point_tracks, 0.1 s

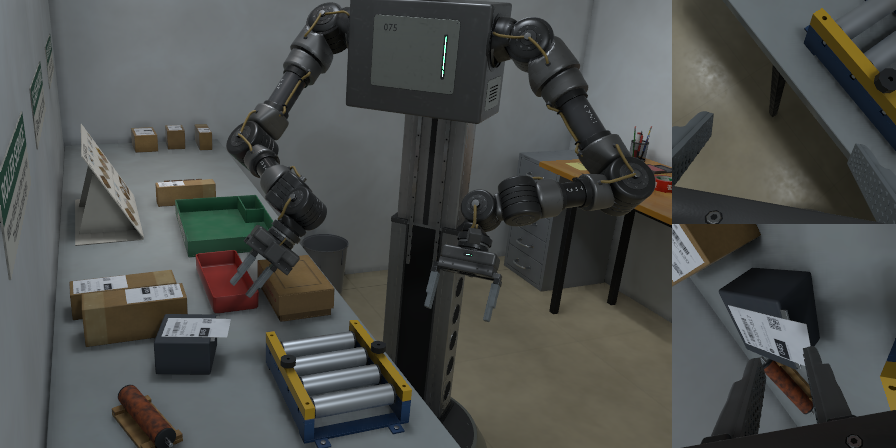R -195 130 1408, -62 78 -9, 74 62 27, 32. L 243 168 1335, -28 94 -21, -88 -16 44, 110. Base. Camera 1570, 4 -94 -35
0: (278.1, 240.0, 1.419)
1: (232.6, 277.2, 1.401)
2: (251.8, 291.9, 1.415)
10: (470.9, 250.5, 1.360)
11: (426.0, 300.5, 1.364)
12: (488.9, 314.8, 1.306)
base: (0.000, 0.000, 0.000)

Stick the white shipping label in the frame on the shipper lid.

0: (273.4, 260.2, 1.411)
1: (227.8, 298.1, 1.392)
2: (247.2, 312.6, 1.406)
10: (471.0, 250.8, 1.359)
11: (426.1, 300.8, 1.363)
12: (488.9, 315.1, 1.306)
base: (0.000, 0.000, 0.001)
